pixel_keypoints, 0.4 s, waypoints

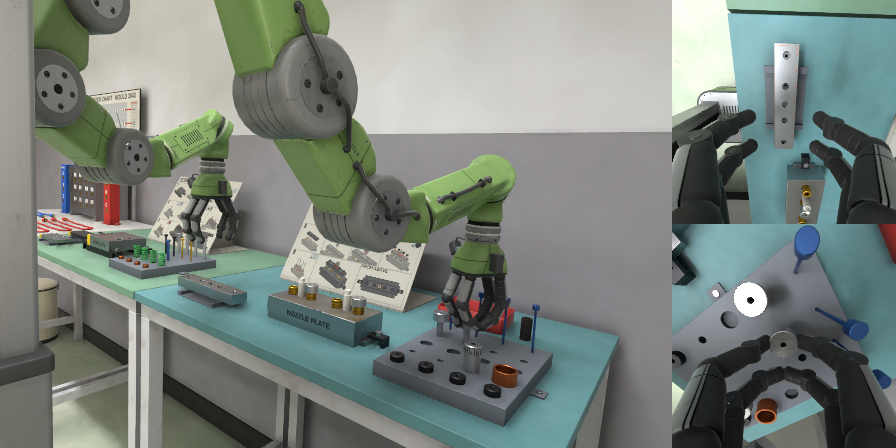R 247 177 783, -6 99 12, 94 2 33, 21, tips 18 -19 146, 18 19 146, -18 5 140, -18 -6 141. L -302 28 1053, -6 99 12, 62 -6 78, 60, tips 18 38 147, 18 -38 147, -18 -38 147, -18 38 147. Base. Camera 299, 6 -99 -12

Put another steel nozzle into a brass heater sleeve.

R642544499630643502642642496t500524490i500467484m500483492r500517492 L376441500389514502359518497t500500500i500500501m500500501r500500501
